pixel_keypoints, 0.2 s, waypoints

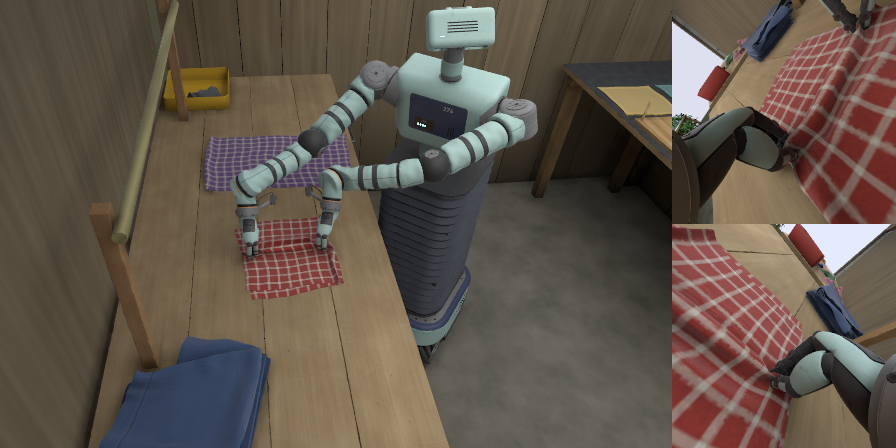R -240 88 1532, -3 76 65, 11 65 -75, 0, tips 10 30 104, 18 39 104, 3 41 105. L -39 66 1570, -3 75 66, 16 -65 74, 0, tips 14 -34 103, 18 -47 104, 4 -43 105. Base. Camera 1893, 4 -75 -66

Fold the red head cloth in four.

R414498501418541501418548501t507536480i496477485m502486492 L487488501487529501485536501t504468480i499521489m500513493 B500500501
